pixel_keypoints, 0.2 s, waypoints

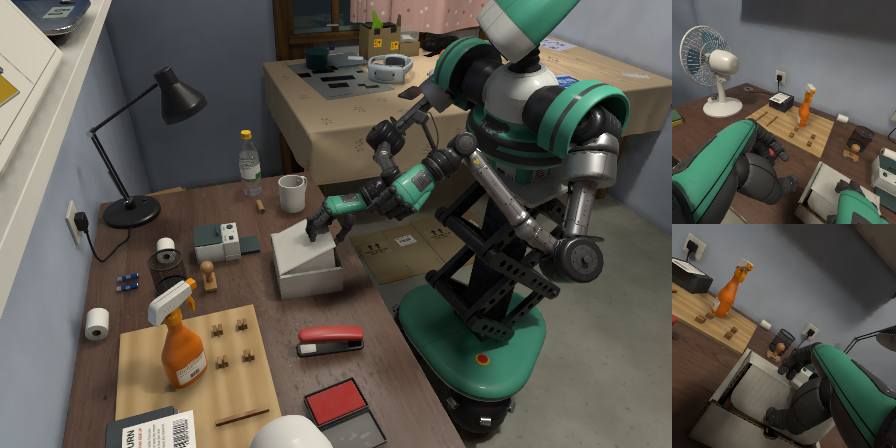R -29 36 1156, -45 81 38, -86 -26 -44, 47, tips 15 17 125, 24 78 125, 6 79 126, -10 40 66, -21 39 60. L 81 -39 999, -67 44 60, 40 -47 79, 10, tips 15 -29 124, 15 -64 126, 7 -43 74, -10 -40 66, -22 -39 60. Base. Camera 821, 0 -81 -58

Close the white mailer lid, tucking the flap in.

R512464504498526501481518506t501503500i500498500m500496499r500500499l500500498 L582434453549476471544482479t500500500i500500500m500500500r500500500l500500500 B500500500
